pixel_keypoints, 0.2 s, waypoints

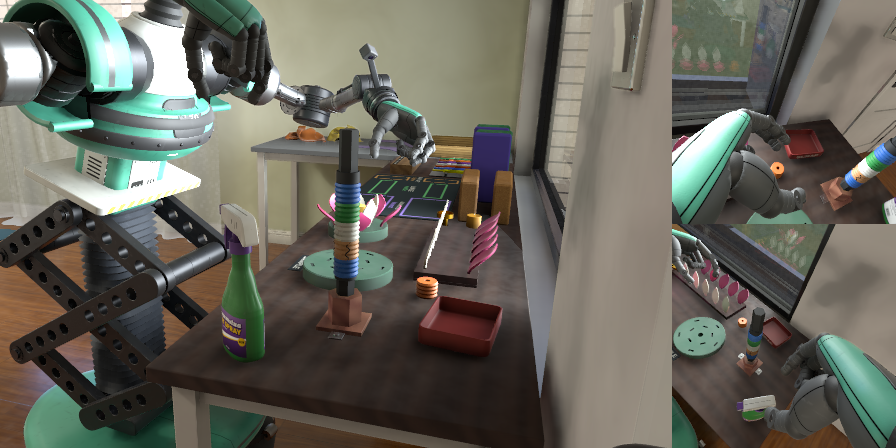R -124 -155 638, -13 82 56, 99 11 6, 27, tips 15 18 124, 15 76 125, 6 44 74, -10 40 66, -22 39 60. L 102 -122 964, -33 78 -54, -92 -13 36, 55, tips 15 -12 124, 23 -82 125, 6 -82 125, -10 -40 66, -21 -39 60. Base. Camera 370, 2 -96 -28

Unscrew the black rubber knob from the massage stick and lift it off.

R414145515391299519435307518t500500500i500500500m500500500r500500500l500501500 L574326500536391501580397499t500500500i500500500m500500501r500500500l500500501 B500500500
